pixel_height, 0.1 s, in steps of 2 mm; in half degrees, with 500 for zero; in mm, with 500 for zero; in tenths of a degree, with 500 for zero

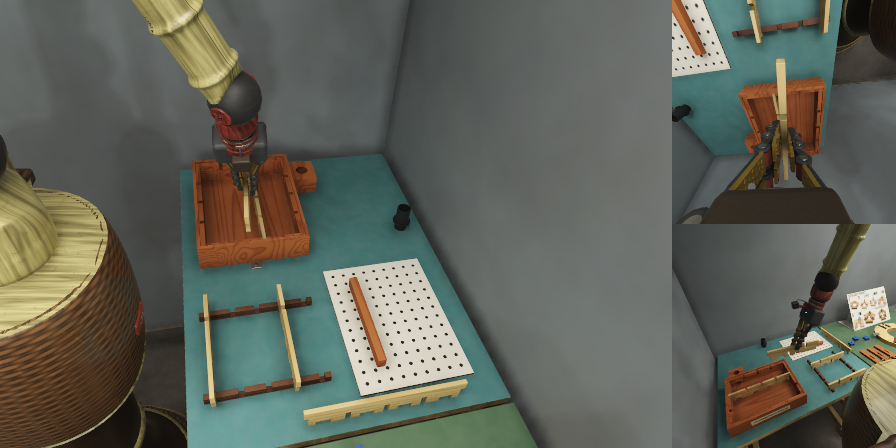R -135 626 781, -4 91 41, -99 3 -15, 8. Base. Camera 1743, 5 68 73, 100 -8 0

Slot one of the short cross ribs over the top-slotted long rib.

R242165560502527498492 B500500500
